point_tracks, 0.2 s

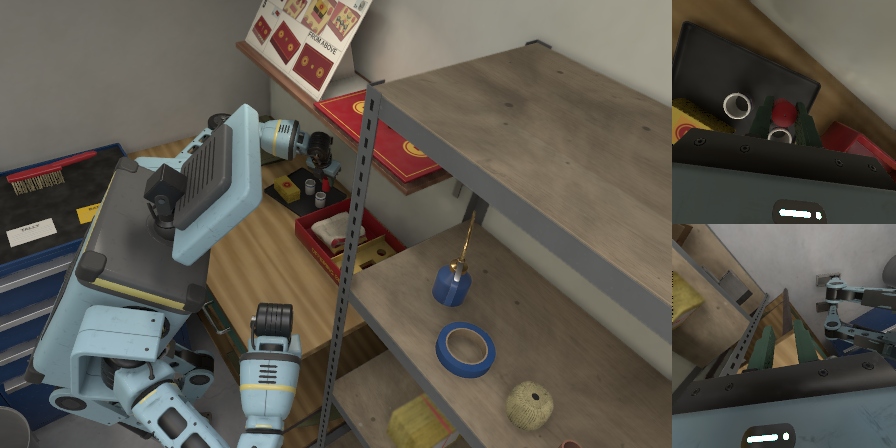R -141 346 1125, -8 73 68, -98 5 -18, 26. L -32 -157 1776, 11 47 88, 86 40 -32, 28. Base. Camera 1182, 9 -73 -68
0: (273.7, 344.1, 1.043)
1: (283.8, 372.3, 1.129)
2: (263.6, 374.5, 1.121)
10: (321.7, 160.6, 1.670)
11: (331.9, 182.3, 1.768)
12: (320.6, 177.4, 1.783)
base: (0.000, 0.000, 0.000)

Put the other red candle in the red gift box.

0: (273.7, 344.1, 1.043)
1: (283.8, 372.4, 1.129)
2: (263.6, 374.5, 1.121)
10: (325.0, 153.8, 1.632)
11: (335.0, 176.3, 1.730)
12: (324.4, 171.5, 1.745)
